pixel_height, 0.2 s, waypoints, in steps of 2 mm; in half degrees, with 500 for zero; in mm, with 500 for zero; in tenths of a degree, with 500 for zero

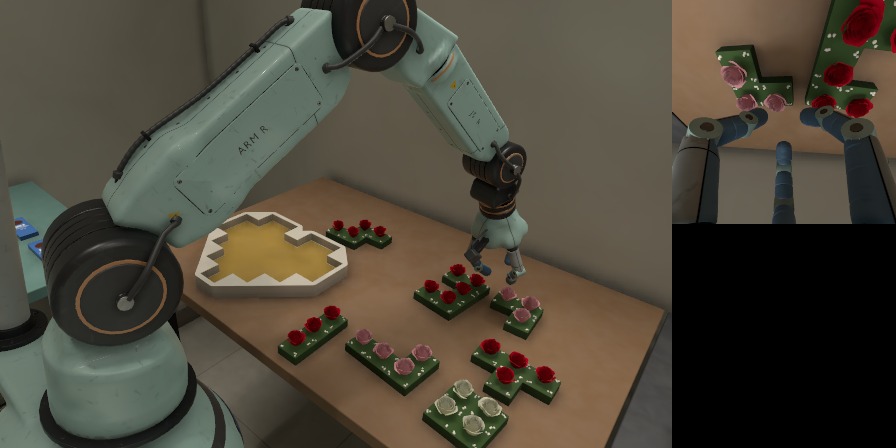R 334 507 759, 29 94 17, -30 -8 95, 39, tips 0 -27 146, 24 14 147, -24 14 147. Base. Camera 1421, 1 48 88, 100 -3 0

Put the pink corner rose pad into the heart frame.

R504270453503505500501t500500500i500501500m500501500 B500500500
